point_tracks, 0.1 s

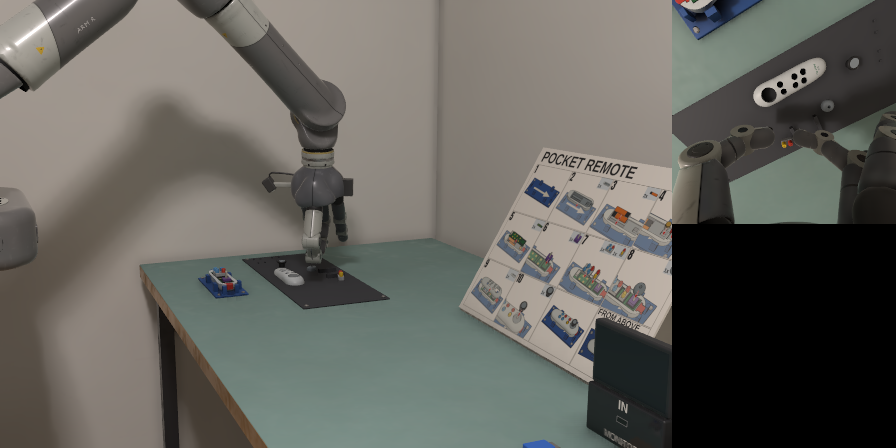R -34 61 1576, 0 96 28, 15 -28 95, 21, tips 0 -24 158, 30 123 159, 0 21 161, -30 118 163. Camera 404, -1 -98 -19
0: (316.9, 193.4, 1.542)
1: (315.1, 258.9, 1.556)
2: (318.9, 252.0, 1.596)
3: (0.000, -0.024, 0.158)
4: (0.030, 0.123, 0.159)
5: (0.000, 0.021, 0.161)
6: (-0.030, 0.118, 0.163)

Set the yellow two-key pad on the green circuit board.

0: (335.0, 196.7, 1.549)
1: (335.1, 261.9, 1.562)
2: (334.2, 254.9, 1.602)
4: (0.030, 0.125, 0.157)
5: (0.000, 0.021, 0.160)
6: (-0.030, 0.123, 0.159)
